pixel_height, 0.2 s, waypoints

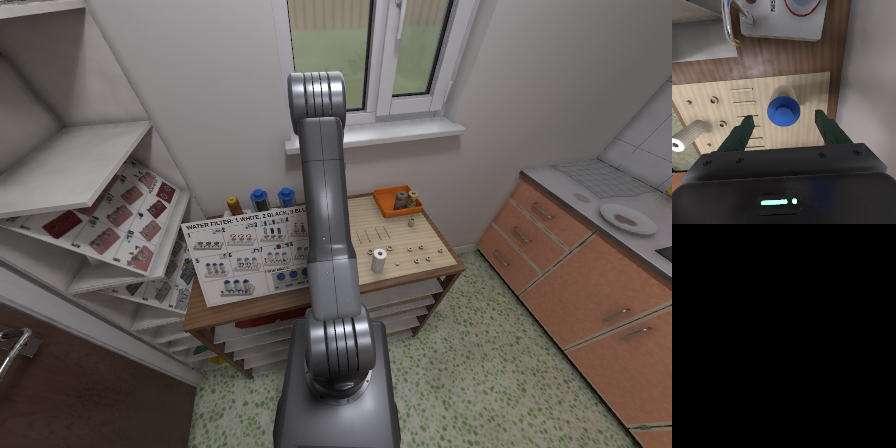R -10 572 763, 0 100 0, -23 0 97, 88. Base. Camera 777, 0 72 69, 100 0 0

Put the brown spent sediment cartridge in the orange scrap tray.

R321184215500500500478
